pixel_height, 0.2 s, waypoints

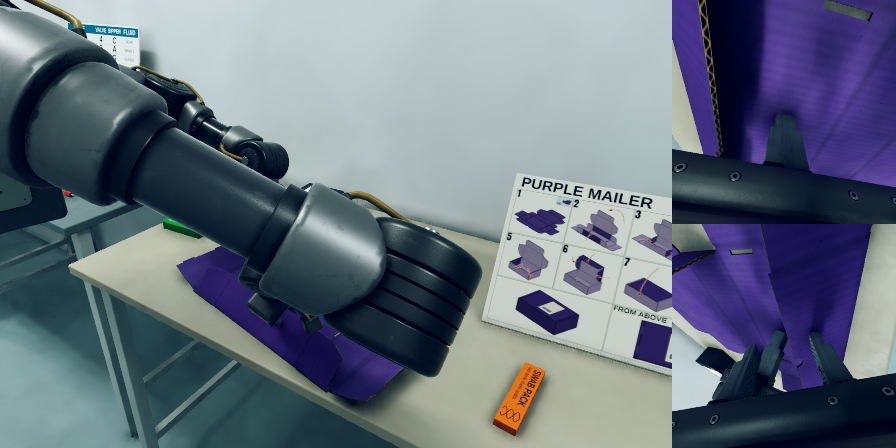R -78 499 664, 3 78 63, -58 52 -62, 56. L -89 550 740, 18 97 -16, 69 -1 72, 0. Base. Camera 567, 1 45 89, 100 -2 0

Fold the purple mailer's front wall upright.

R294307050500500499499 L285303008500500501501 B500500500
